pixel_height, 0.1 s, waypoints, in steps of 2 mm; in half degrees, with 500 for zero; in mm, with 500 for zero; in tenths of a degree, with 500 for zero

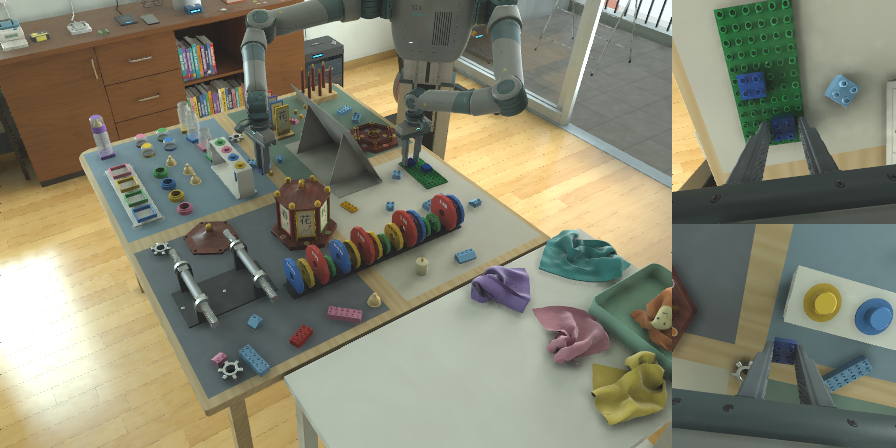R -263 1150 1702, 0 100 0, -62 0 79, 31. L 284 1218 1852, 0 100 0, -88 0 -48, 41. Base. Camera 2024, 0 64 77, 100 0 0

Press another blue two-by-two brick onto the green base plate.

R266150471500490500490 L409157408500500500500 B500500500
